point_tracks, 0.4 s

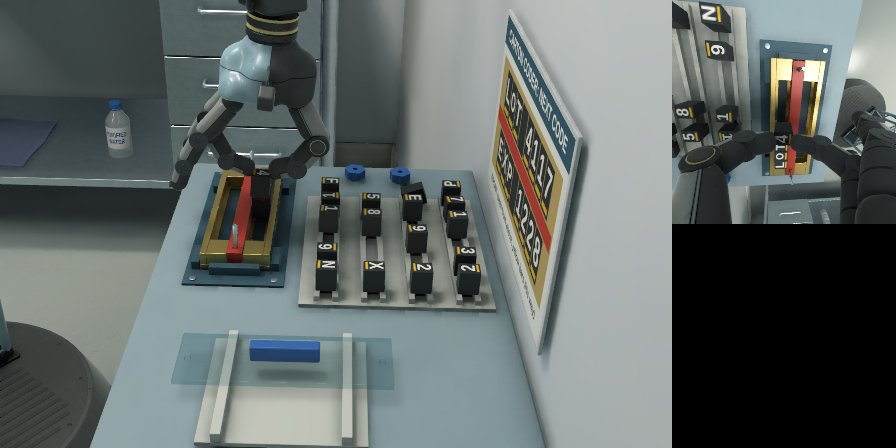R -94 -64 1042, -12 85 51, -99 -11 -4, 16, tips 0 -22 158, 30 96 176, 0 18 160, -30 98 175. Base. Camera 572, 2 -85 -52
0: (266.8, 81.5, 0.981)
1: (274.1, 173.3, 1.043)
2: (245.3, 170.1, 1.042)
3: (0.000, -0.022, 0.158)
4: (0.030, 0.096, 0.176)
5: (0.000, 0.018, 0.160)
6: (-0.030, 0.098, 0.175)
base: (0.000, 0.000, 0.000)

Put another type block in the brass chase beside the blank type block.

0: (268.0, 84.6, 0.984)
1: (269.0, 175.5, 1.045)
2: (252.0, 173.5, 1.044)
3: (0.000, -0.016, 0.155)
4: (0.030, 0.095, 0.177)
5: (0.000, 0.010, 0.157)
6: (-0.030, 0.095, 0.177)
